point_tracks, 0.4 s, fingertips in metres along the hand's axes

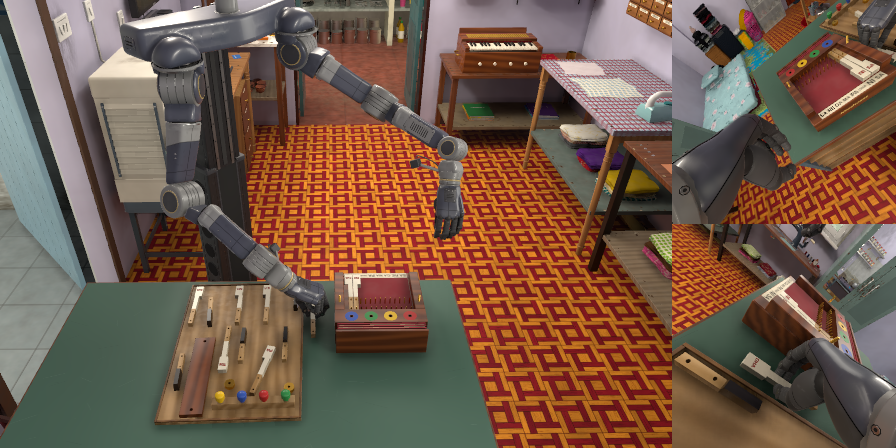R -64 243 1495, 7 82 57, 99 -10 2, 8, tips 15 35 124, 23 58 125, 6 57 125, -10 41 61, -21 40 55. L 294 19 1566, -7 75 66, 3 -66 75, 20, tips 15 -29 124, 21 -64 125, 4 -64 126, -12 -65 122, -28 -67 109. Base. Camera 1890, 0 -83 -56
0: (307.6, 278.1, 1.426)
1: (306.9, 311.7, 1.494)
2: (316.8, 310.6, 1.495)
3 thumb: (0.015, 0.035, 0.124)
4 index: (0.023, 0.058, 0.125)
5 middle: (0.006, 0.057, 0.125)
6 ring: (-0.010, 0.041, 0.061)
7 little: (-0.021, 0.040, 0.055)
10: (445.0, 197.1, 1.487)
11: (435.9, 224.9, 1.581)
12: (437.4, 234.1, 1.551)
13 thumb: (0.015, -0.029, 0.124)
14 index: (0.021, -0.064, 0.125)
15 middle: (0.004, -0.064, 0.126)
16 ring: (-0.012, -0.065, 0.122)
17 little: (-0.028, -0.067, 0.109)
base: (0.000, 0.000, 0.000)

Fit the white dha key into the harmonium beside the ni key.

0: (310.2, 260.7, 1.396)
1: (310.8, 295.6, 1.464)
2: (318.1, 294.9, 1.464)
3 thumb: (0.016, 0.046, 0.121)
4 index: (0.022, 0.052, 0.123)
5 middle: (0.006, 0.052, 0.123)
6 ring: (-0.010, 0.041, 0.057)
7 little: (-0.021, 0.040, 0.053)
10: (444.9, 197.0, 1.487)
11: (435.8, 224.8, 1.581)
12: (437.3, 234.0, 1.551)
13 thumb: (0.015, -0.030, 0.125)
15 middle: (0.004, -0.065, 0.125)
